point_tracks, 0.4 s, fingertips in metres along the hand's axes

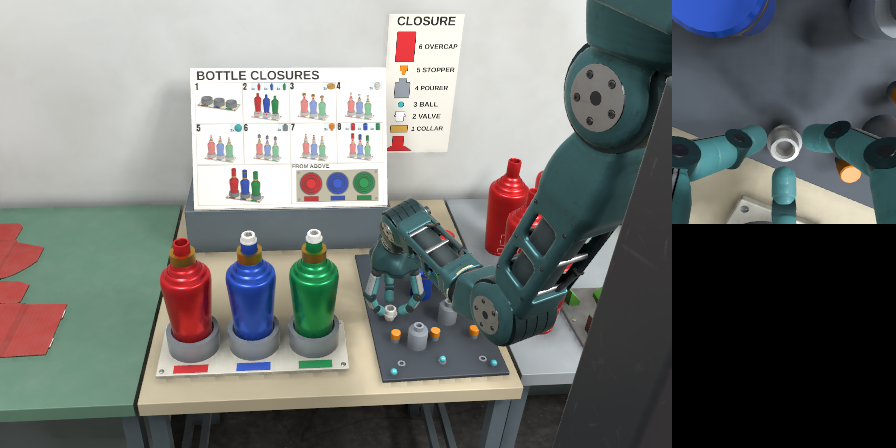R 106 154 1236, -2 84 54, 5 54 -84, 30, tips 0 -23 152, 21 12 153, -20 11 153. Base. Camera 839, 2 -84 -54
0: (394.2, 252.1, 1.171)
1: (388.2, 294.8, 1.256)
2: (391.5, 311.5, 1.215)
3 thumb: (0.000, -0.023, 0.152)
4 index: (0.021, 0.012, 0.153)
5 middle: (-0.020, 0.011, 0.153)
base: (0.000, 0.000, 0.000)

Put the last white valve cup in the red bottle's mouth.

0: (393.9, 255.8, 1.175)
1: (388.6, 302.0, 1.250)
2: (390.3, 310.5, 1.229)
3 thumb: (0.000, -0.016, 0.152)
4 index: (0.014, 0.007, 0.153)
5 middle: (-0.012, 0.007, 0.153)
